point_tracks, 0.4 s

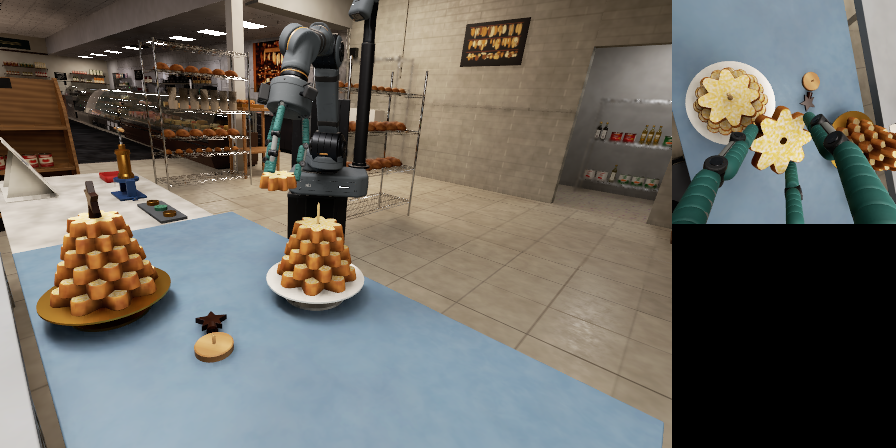R -128 -118 769, -15 99 -6, -18 -9 -98, 68. Camera 1249, 6 -94 -33
0: (286.4, 118.6, 0.776)
1: (284.3, 174.8, 0.812)
2: (270.9, 165.4, 0.726)

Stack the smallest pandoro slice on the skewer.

0: (322.7, 121.0, 0.762)
1: (318.1, 177.9, 0.798)
2: (303.2, 168.1, 0.716)
